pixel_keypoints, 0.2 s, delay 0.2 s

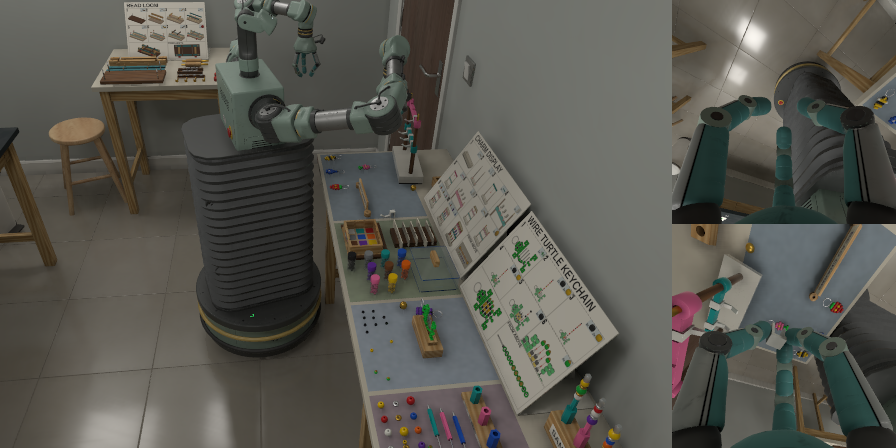R 177 -357 1803, -3 80 60, -100 -1 -4, 12, tips 0 -24 148, 7 5 147, -8 5 147. L -127 -627 2189, -3 80 60, 95 22 -24, 32, tips 0 24 146, 21 -12 147, -21 -12 147. Base. Camera 1867, 3 -79 -61

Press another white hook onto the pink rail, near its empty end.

R564256528563306527557306527t500506498i499497499m501496498 L469229500474274500463271500t500500500i500500500m500500500 B500500500
